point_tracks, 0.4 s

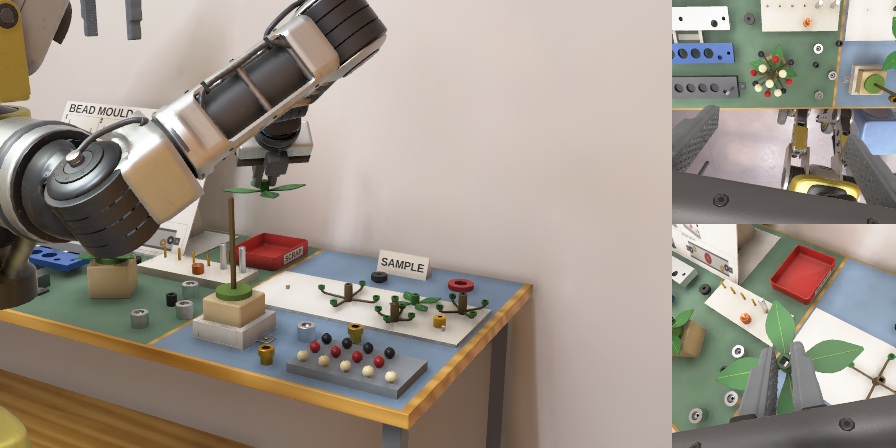R -113 -73 1369, -19 49 85, 96 -8 26, 13. L -358 -309 1373, 0 96 28, 74 19 -65, 110. Base. Camera 527, 0 -96 -28
0: (273.7, 133.5, 1.266)
1: (253.5, 177.5, 1.364)
2: (273.9, 176.2, 1.373)
10: (105.6, -49.5, 1.340)
11: (134.9, 31.2, 1.331)
12: (88.3, 27.7, 1.415)
base: (0.000, 0.000, 0.000)

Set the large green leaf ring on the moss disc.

0: (244.7, 122.3, 1.177)
1: (226.2, 170.5, 1.275)
2: (246.0, 169.3, 1.283)
10: (105.5, -49.6, 1.340)
11: (134.8, 31.1, 1.331)
12: (88.2, 27.6, 1.415)
